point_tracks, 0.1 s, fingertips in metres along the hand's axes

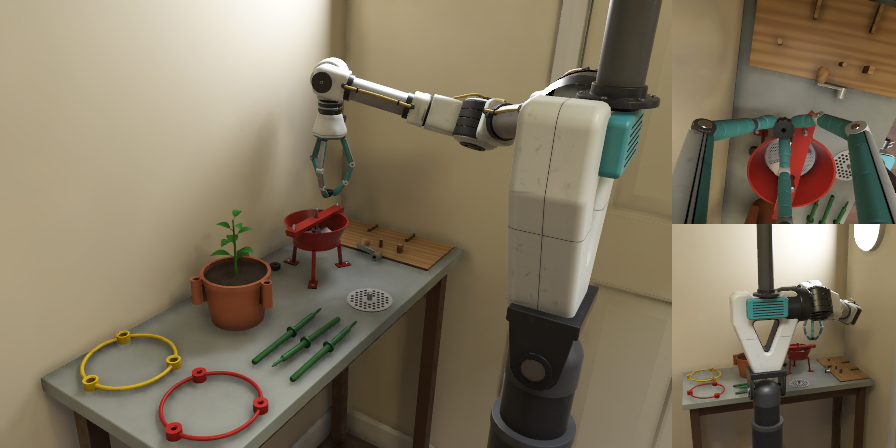R -20 -82 1492, -3 92 39, 62 32 -71, 21, tips 0 -17 198, 14 8 198, -14 9 198. Base. Camera 1488, 2 -92 -38
0: (328.3, 145.0, 1.445)
1: (322.4, 188.5, 1.506)
2: (332.2, 193.0, 1.477)
3 thumb: (0.000, -0.017, 0.198)
4 index: (0.014, 0.008, 0.198)
5 middle: (-0.014, 0.009, 0.198)
base: (0.000, 0.000, 0.000)

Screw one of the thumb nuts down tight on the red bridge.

0: (337.8, 146.1, 1.419)
1: (331.1, 191.0, 1.477)
2: (342.1, 194.6, 1.454)
3 thumb: (0.000, 0.007, 0.189)
4 index: (-0.016, -0.009, 0.184)
5 middle: (0.016, -0.010, 0.184)
